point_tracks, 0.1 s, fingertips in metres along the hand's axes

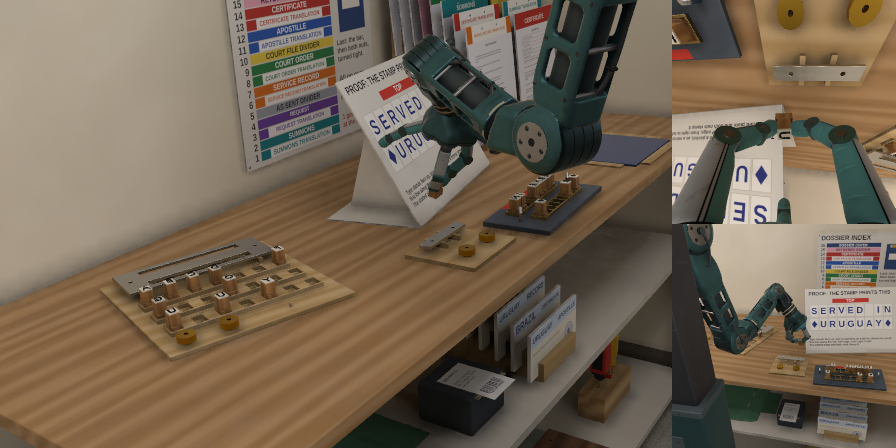R 170 -76 1400, -16 76 63, -93 10 -36, 81, tips 0 -16 152, 14 8 149, -99 57 134. Base. Camera 519, -8 -94 -34
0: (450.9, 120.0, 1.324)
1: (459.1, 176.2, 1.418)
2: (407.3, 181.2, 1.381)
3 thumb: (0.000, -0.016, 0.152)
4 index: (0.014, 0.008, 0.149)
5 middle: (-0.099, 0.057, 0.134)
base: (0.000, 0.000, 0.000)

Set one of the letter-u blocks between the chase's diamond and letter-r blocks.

0: (413.4, 123.3, 1.319)
1: (420.5, 185.2, 1.400)
2: (379.7, 192.0, 1.356)
3 thumb: (0.000, -0.010, 0.149)
4 index: (0.008, 0.005, 0.146)
